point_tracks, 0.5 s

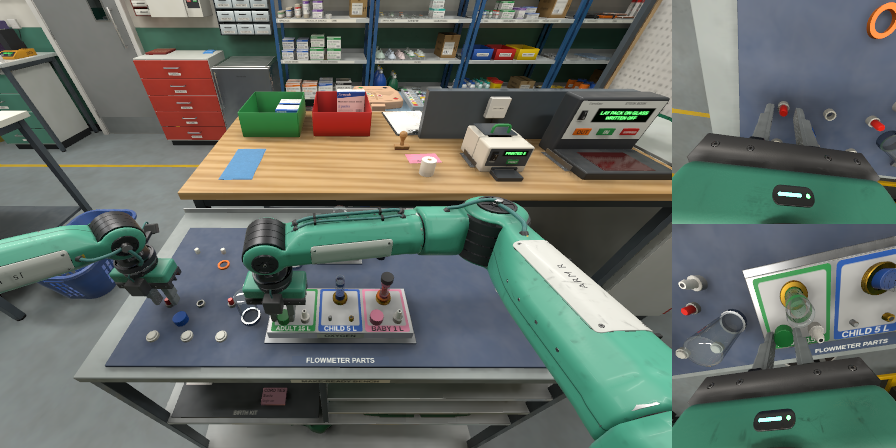R -113 194 565, 0 76 65, 100 1 0, 26. L -400 176 624, -1 75 67, 100 1 0, 30. Base. Head 0 41. Camera 579, 0 -75 -66
0: (273.8, 278.8, 0.487)
1: (271.3, 313.7, 0.565)
2: (293.0, 313.9, 0.565)
10: (140.4, 265.1, 0.544)
11: (175.6, 297.9, 0.624)
12: (154.5, 297.7, 0.624)
base: (0.000, 0.000, 0.000)
head: (0.001, 0.717)

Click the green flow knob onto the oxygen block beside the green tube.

0: (273.9, 277.5, 0.488)
1: (273.8, 313.0, 0.566)
2: (290.6, 313.1, 0.566)
10: (140.8, 264.8, 0.546)
11: (175.9, 297.6, 0.625)
12: (154.8, 297.4, 0.626)
